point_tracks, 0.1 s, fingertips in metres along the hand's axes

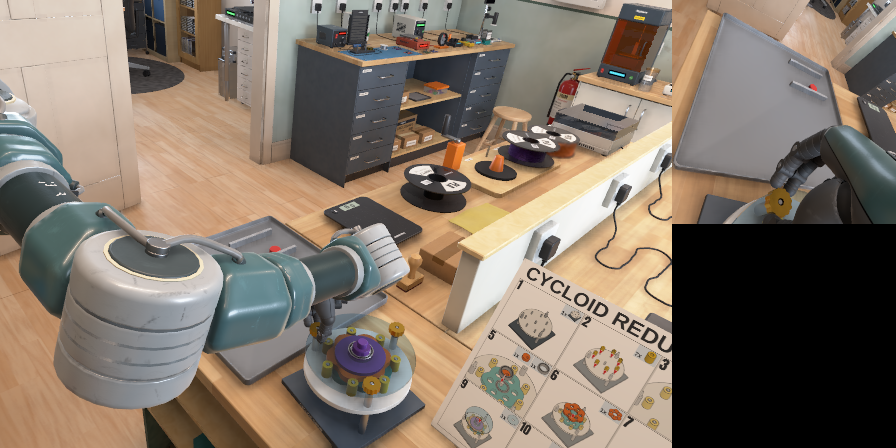R -30 161 784, -12 86 49, -36 -50 79, 22, tips 14 26 124, 23 63 124, 6 64 125, -10 42 56, -22 42 51. Base. Camera 659, 12 -85 -51
0: (324.1, 262.6, 0.725)
1: (320.2, 334.4, 0.767)
2: (311.3, 316.5, 0.800)
3 thumb: (0.014, 0.026, 0.124)
4 index: (0.023, 0.063, 0.124)
5 middle: (0.006, 0.064, 0.125)
6 ring: (-0.010, 0.042, 0.056)
7 little: (-0.022, 0.042, 0.051)
base: (0.000, 0.000, 0.000)

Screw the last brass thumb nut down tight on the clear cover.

0: (324.0, 263.1, 0.724)
1: (325.8, 334.5, 0.769)
2: (306.3, 317.5, 0.798)
3 thumb: (0.014, 0.023, 0.124)
4 index: (0.023, 0.067, 0.124)
5 middle: (0.006, 0.068, 0.125)
6 ring: (-0.010, 0.041, 0.056)
7 little: (-0.021, 0.042, 0.051)
